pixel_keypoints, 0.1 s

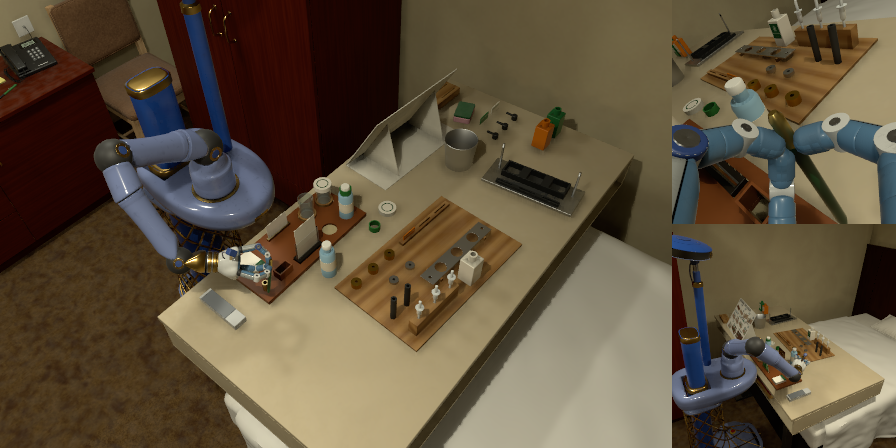R -181 115 1668, 98 6 19, -8 99 13, 4, tips 0 -8 132, 14 8 132, -7 2 132. Base. Camera 2332, -5 -67 -74

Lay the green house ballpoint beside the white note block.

R385555512428547502428554502t500505496i492495495m508497495 B500500500
